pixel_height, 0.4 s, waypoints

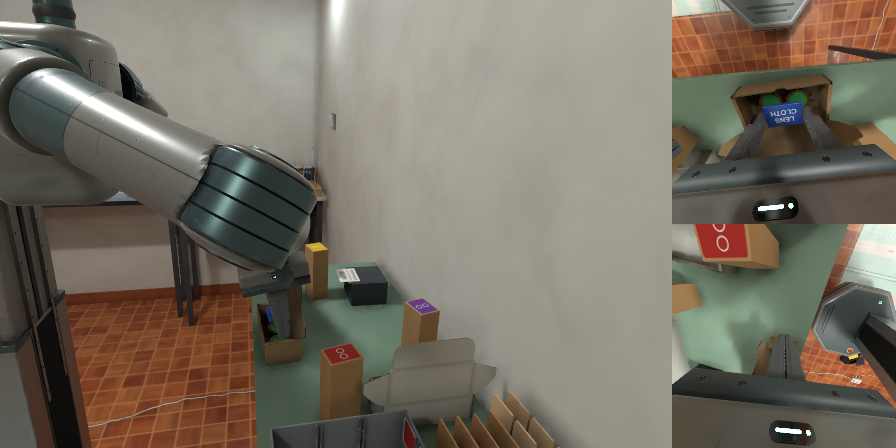R -95 476 741, 9 98 20, -95 14 -26, 0. L -132 527 907, 23 97 7, -27 0 96, 69. Base. Camera 619, 1 31 95, 100 -3 0

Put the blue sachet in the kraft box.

R282328143500500500505 L281325042500500500499 B500499500
